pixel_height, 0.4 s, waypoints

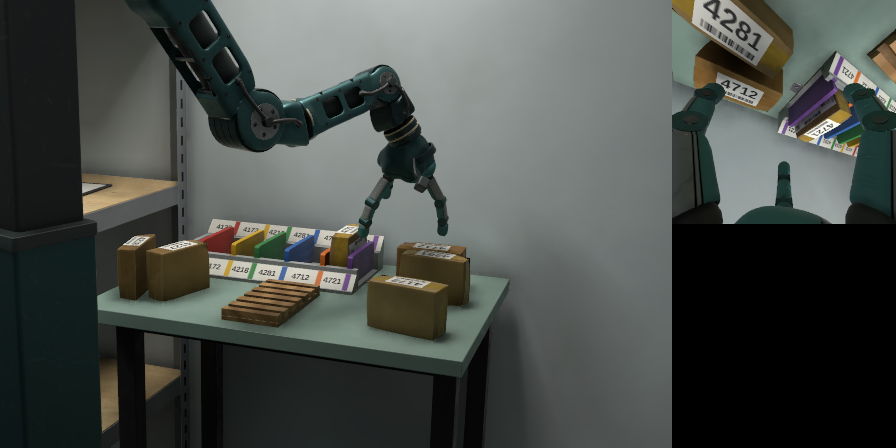R 117 323 1535, -8 93 35, -95 -18 26, 147, tips 0 -82 153, 71 41 152, -71 41 153. Base. Camera 455, 1 22 98, 100 -2 0

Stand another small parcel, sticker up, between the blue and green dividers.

R426219131504550501500t500499499i500500500
